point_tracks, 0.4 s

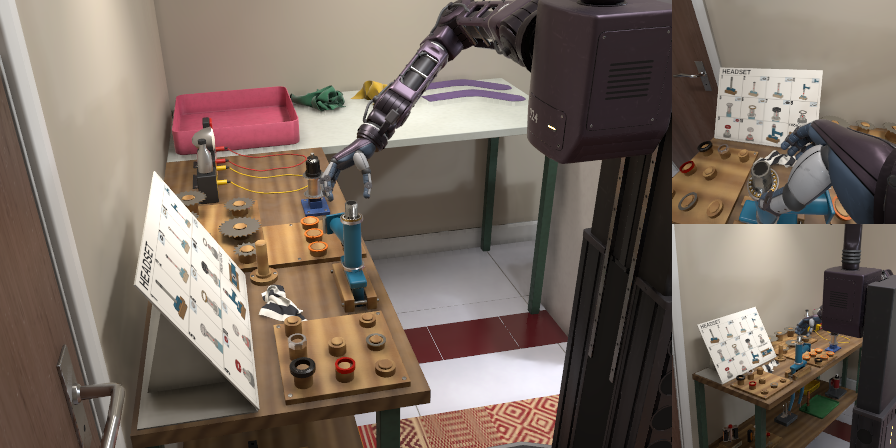R 24 -59 1301, 4 97 -22, -100 4 0, 58, tips 13 4 104, 18 75 105, 3 74 105, -11 74 102, -24 78 91. Base. Camera 1557, -4 -89 -46
0: (344.4, 134.7, 1.327)
1: (367.1, 191.9, 1.301)
2: (327.4, 193.7, 1.300)
3: (0.013, 0.004, 0.104)
4: (0.018, 0.075, 0.105)
5: (0.003, 0.074, 0.105)
6: (-0.011, 0.074, 0.102)
7: (-0.024, 0.078, 0.091)
base: (0.000, 0.000, 0.000)

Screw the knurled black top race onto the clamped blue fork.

0: (336.2, 142.8, 1.268)
1: (360.6, 204.0, 1.257)
2: (320.3, 206.3, 1.252)
3: (0.013, 0.005, 0.104)
4: (0.018, 0.073, 0.105)
5: (0.003, 0.073, 0.105)
7: (-0.023, 0.074, 0.092)
